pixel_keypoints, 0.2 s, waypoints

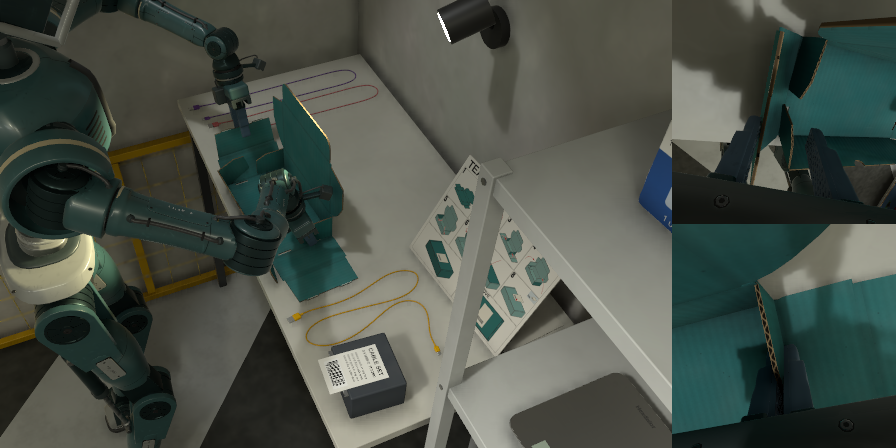R -58 33 1651, 30 53 79, 44 66 -61, 3. L -225 -229 1748, 15 84 51, 43 41 -81, 42. Base. Camera 2072, 0 -68 -73

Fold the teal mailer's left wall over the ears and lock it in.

R455485505471521506476534504 L389279521407354508399347514 B500500500
